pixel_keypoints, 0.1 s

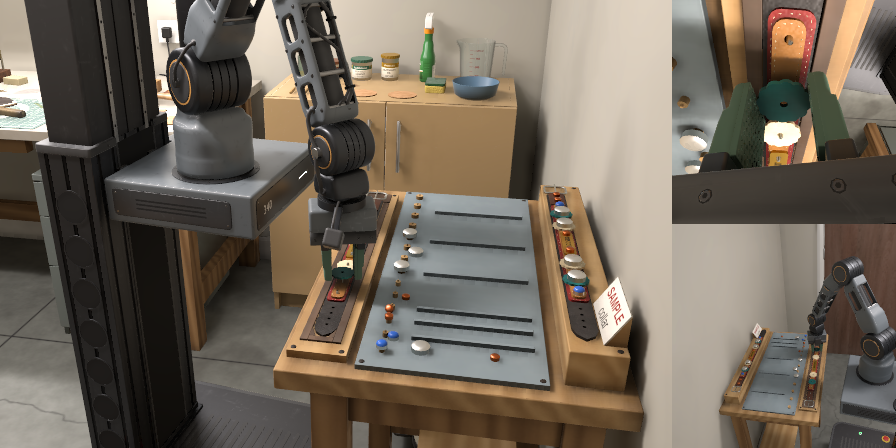R 9 66 1061, 1 91 41, -100 4 -5, 33. Base. Camera 528, -1 -91 -41

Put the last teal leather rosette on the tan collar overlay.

R504453500520565500490566501 B500500500
